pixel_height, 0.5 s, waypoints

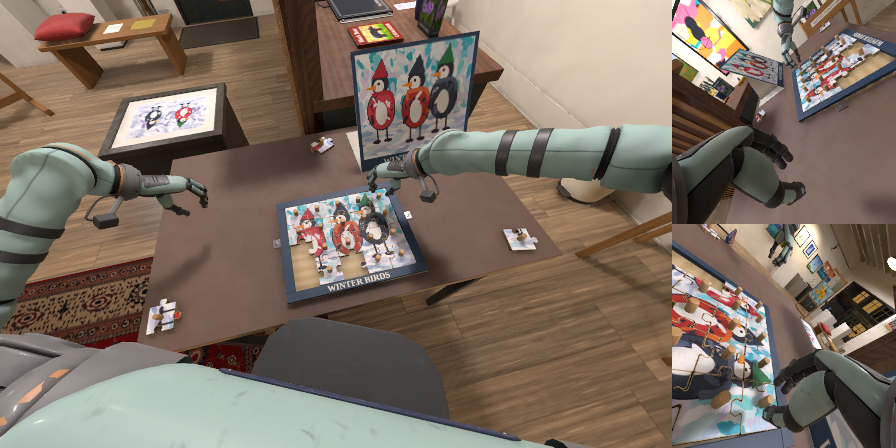R 99 475 372, -7 99 7, -89 -10 44, 25, tips 13 20 105, 21 57 106, 6 57 105. L -347 417 291, 0 100 0, -77 0 -64, 27, tips 13 -20 104, 20 -59 105, 5 -59 106. Camera 529, -4 87 50, 100 4 0

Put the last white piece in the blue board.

R417194074498502498502t500500500i499502500m500501500 L193206112500500500501t500500500i500500500m500500500
